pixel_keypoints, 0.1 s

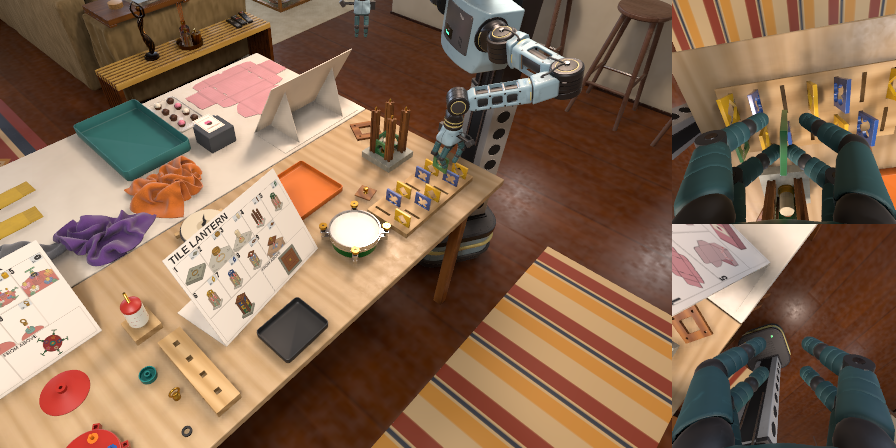R 105 -804 1983, 0 69 72, 5 -72 69, 36, tips 19 -26 131, 19 26 131, -19 26 131, -19 -25 131. L 366 -215 1587, 0 69 72, -80 44 -41, 31, tips 19 23 131, 19 -24 131, -19 -10 127, -19 9 127. Base. Camera 1157, -1 -69 -72

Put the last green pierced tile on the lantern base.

R525168500524217498524206502t500500500i500500500m500499500r500500500 L602327495588376499604371493t500501500i500500500m500515492r500485492 B500500500
